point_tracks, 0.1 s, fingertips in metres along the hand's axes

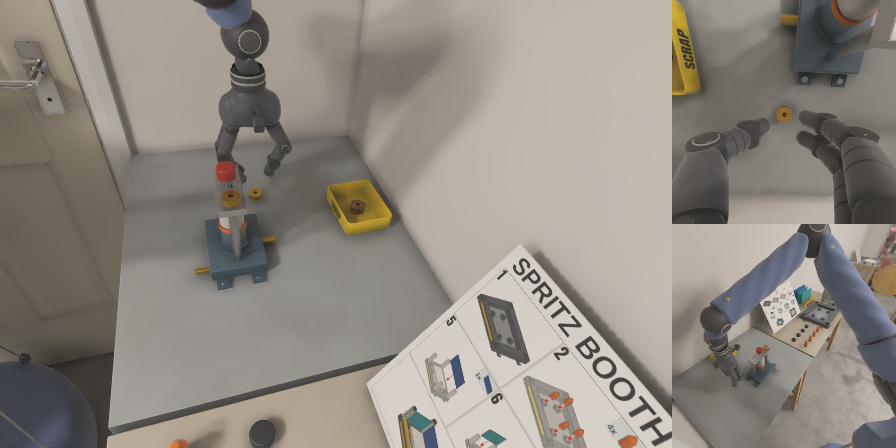R -167 -113 836, -8 73 67, -95 14 -27, 36, tips 0 -30 177, 15 28 178, -15 28 178. Base. Camera 578, 8 -73 -68
0: (249.7, 114.4, 0.755)
1: (267.0, 166.5, 0.843)
2: (239.5, 169.5, 0.828)
3 thumb: (0.000, -0.030, 0.177)
4 index: (0.015, 0.028, 0.178)
5 middle: (-0.015, 0.028, 0.178)
base: (0.000, 0.000, 0.000)

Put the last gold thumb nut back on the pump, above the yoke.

0: (250.5, 126.1, 0.770)
1: (267.5, 175.8, 0.859)
2: (240.6, 178.9, 0.844)
4 index: (0.015, 0.029, 0.178)
